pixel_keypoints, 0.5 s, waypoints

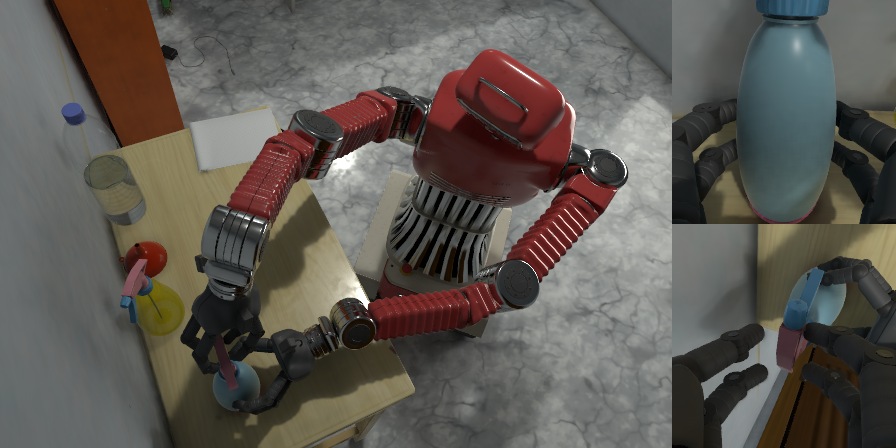R -178 197 802, -22 76 61, 76 -26 60, 29, tips 19 -22 147, 18 22 147, -18 22 147, -18 -22 146. L -180 287 924, -89 45 -8, -44 -79 42, 58, tips 19 38 146, 18 -36 145, -18 -40 146, -18 42 146. Camera 1750, 6 -50 -87

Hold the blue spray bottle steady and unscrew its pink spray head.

R389625502380722494382688500t500500500i500495499m500499499r500499500 L459692501393714497406763504t500465488i500550479m500552479r500447479
